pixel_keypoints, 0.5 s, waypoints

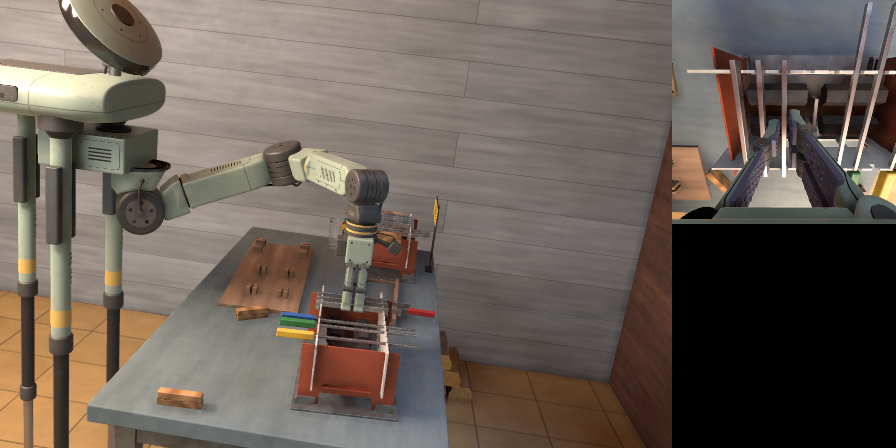R 35 161 1395, -11 96 26, -3 26 -96, 11. Base. Camera 659, 11 -96 -26

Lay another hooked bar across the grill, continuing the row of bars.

R529499522523575524523584520
